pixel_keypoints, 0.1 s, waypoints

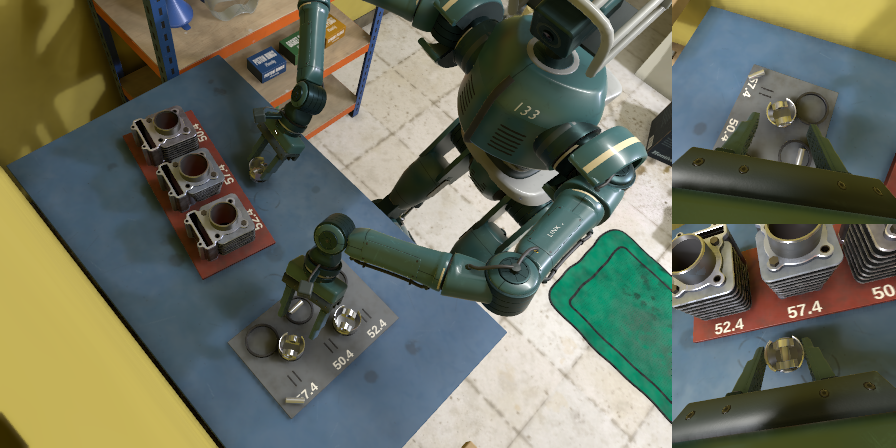R -179 -135 1209, -58 65 50, -55 -76 34, 49. L -72 189 1003, -34 83 45, -80 -50 32, 67. Base. Camera 1866, 13 -47 -87

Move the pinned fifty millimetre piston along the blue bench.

R449362512429430513417403510 L472579501435641491479667508 B500500500
